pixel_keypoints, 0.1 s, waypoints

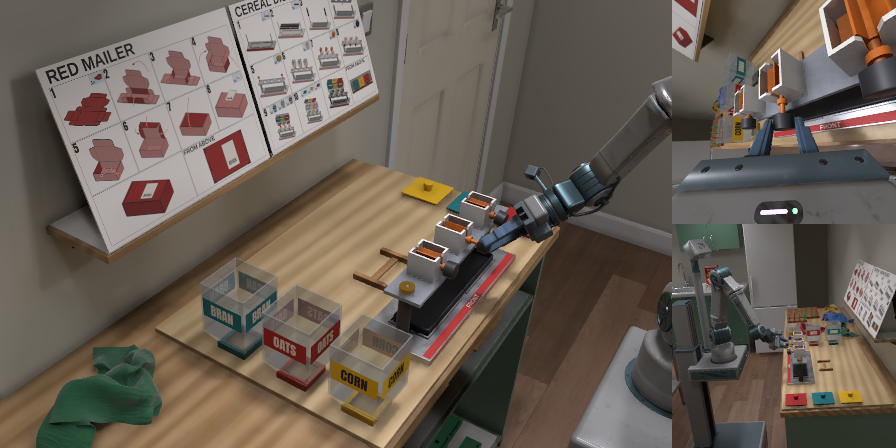R 303 38 1442, -84 51 17, 35 29 89, 31. Base. Camera 967, 4 -84 -54

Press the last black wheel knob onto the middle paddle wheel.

R701478503645521506649528500 B500500500
